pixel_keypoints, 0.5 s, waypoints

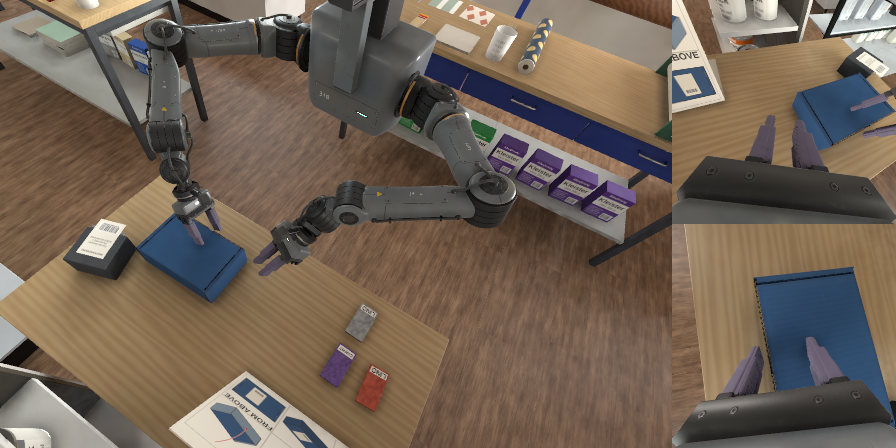R -373 27 950, 19 82 53, -49 55 -68, 61. L -182 104 812, -75 60 27, -47 -77 43, 26. Base. Camera 944, 12 -53 -84

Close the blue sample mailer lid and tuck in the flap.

R355461506382504503363524510 L462518501
